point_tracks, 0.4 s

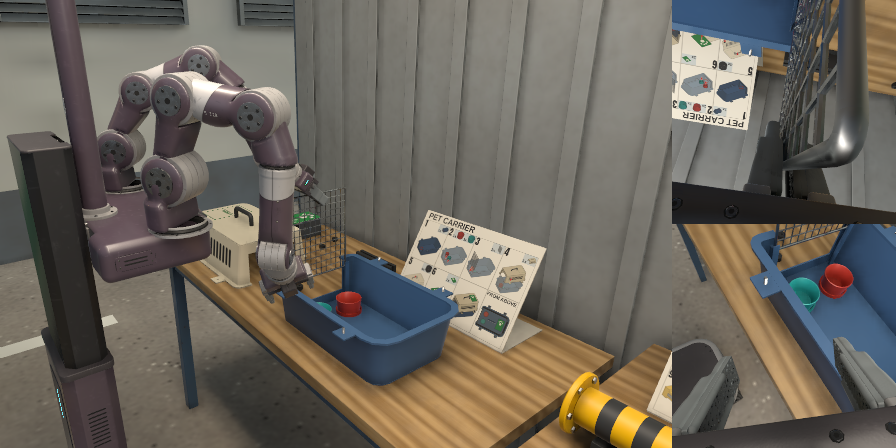R -109 155 1216, 5 43 90, 93 -35 11, 88. L -44 -73 1484, 59 48 65, -60 -26 75, 10. Base. Camera 780, 0 -94 -33
0: (281.7, 270.6, 1.108)
1: (267.7, 296.4, 1.210)
2: (310.4, 280.0, 1.222)
10: (293.0, 175.5, 1.406)
11: (316.8, 196.6, 1.495)
12: (322.9, 199.0, 1.472)
base: (0.000, 0.000, 0.000)

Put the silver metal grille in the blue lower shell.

0: (282.0, 270.7, 1.108)
1: (267.9, 296.4, 1.210)
2: (310.6, 280.0, 1.222)
10: (293.2, 194.5, 1.425)
11: (317.7, 214.6, 1.510)
12: (321.7, 216.4, 1.495)
